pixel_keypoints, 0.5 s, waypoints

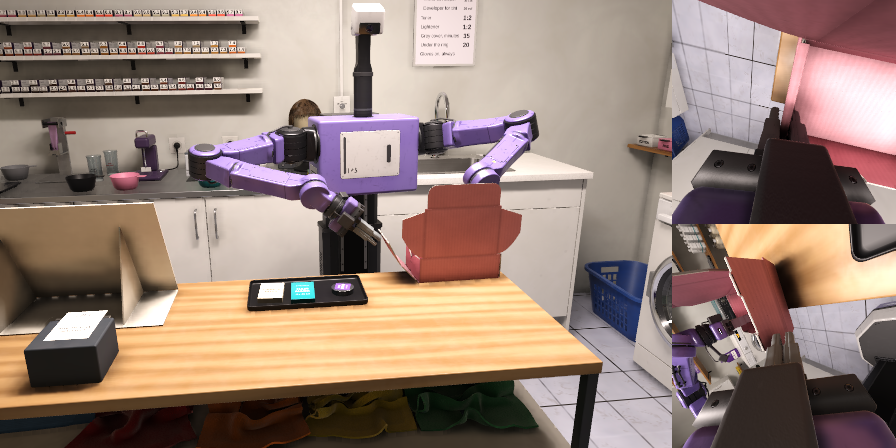R 105 39 1409, 79 60 10, -60 75 28, 6. L 411 80 1436, 14 95 30, -98 17 -8, 16. Base. Camera 1384, -1 -96 -28

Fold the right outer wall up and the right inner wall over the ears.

R534476489576500502557532505 L644481500642544501651541500 B500500500
